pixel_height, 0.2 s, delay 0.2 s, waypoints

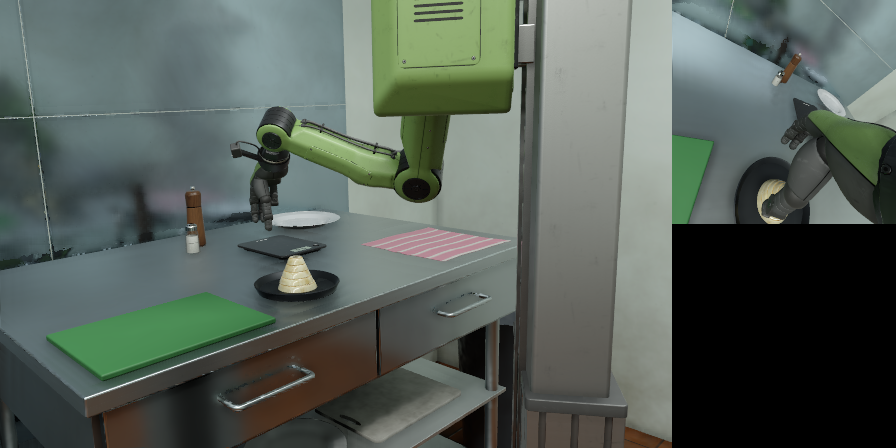R -162 242 1268, 0 100 0, -31 0 95, 80, tips 15 -1 124, 24 94 125, 6 95 125, -10 40 66. Base. Camera 411, -1 20 98, 100 3 0

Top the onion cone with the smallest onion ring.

done
